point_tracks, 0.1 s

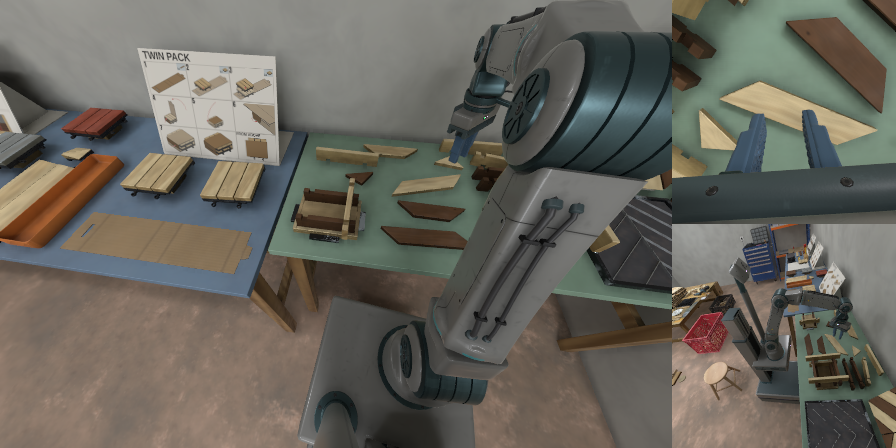R 322 -182 586, 7 63 77, -81 49 -33, 32. Base. Camera 1320, 0 -56 -83
0: (477.1, 106.2, 0.494)
1: (464.0, 149.9, 0.595)
2: (451.8, 157.5, 0.578)
base: (0.000, 0.000, 0.000)

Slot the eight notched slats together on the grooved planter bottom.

0: (489.9, 100.5, 0.511)
1: (479.1, 144.4, 0.608)
2: (469.8, 153.0, 0.588)
